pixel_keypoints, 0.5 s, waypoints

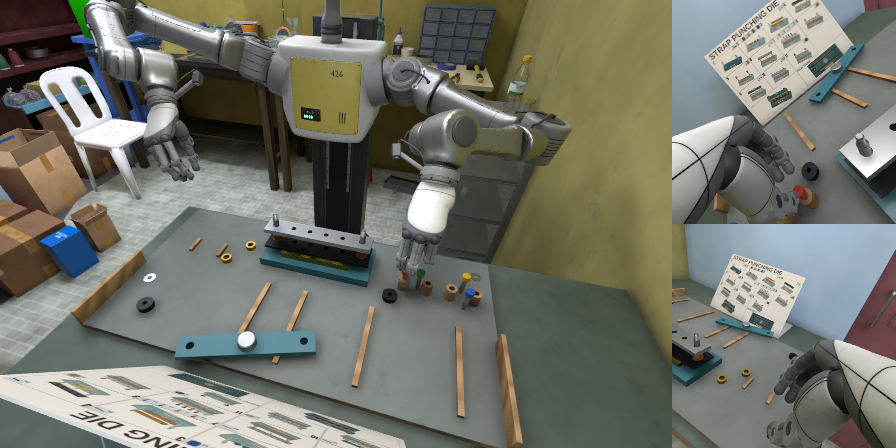R -333 -124 727, 31 79 52, -11 57 -81, 31, tips 15 27 134, 26 75 135, 7 74 136, -11 43 71. L 138 66 597, -2 78 63, 35 -59 73, 20, tips 16 -33 133, 25 -70 135, 7 -69 135, -10 -44 71. Base. Camera 517, 2 -78 -63

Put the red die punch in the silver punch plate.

R323342500361410504348426496t500500500i500500500m500500500r500500500 L582483516573546517569570510t499503500i500499500m500499500r500500500 B500500500
